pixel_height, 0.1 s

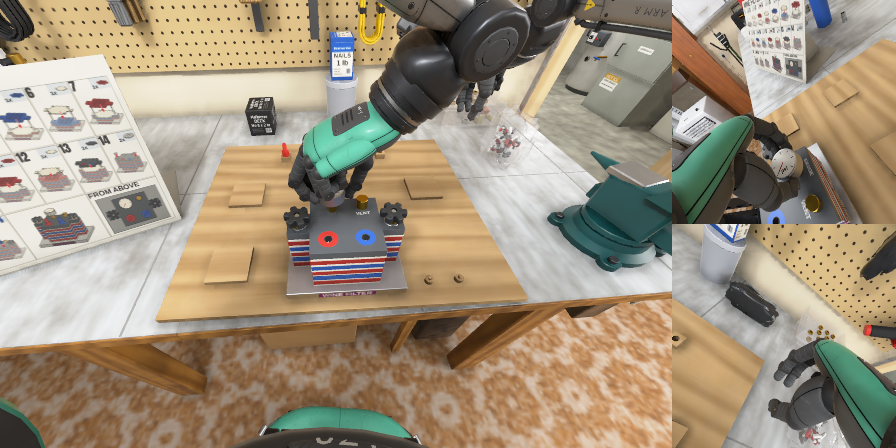R 287 250 554, 0 100 0, -6 0 100, 22, tips 15 28 125, 24 66 126, 6 66 125, -10 40 66, -21 39 60. L -5 238 273, -3 100 9, 100 3 6, 32, tips 15 -25 124, 24 -72 125, 6 -72 125, -10 -43 56, -22 -42 51. Base. Head 3 44. Camera 395, 0 75 66, 100 0 0

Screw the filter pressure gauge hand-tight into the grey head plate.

R468108145500500500501t500500500i500500500m500499500r500500500l500500500 L332192152500500500485t503475492i498513497m500512497r500500500l501501500 B500500500 E500499
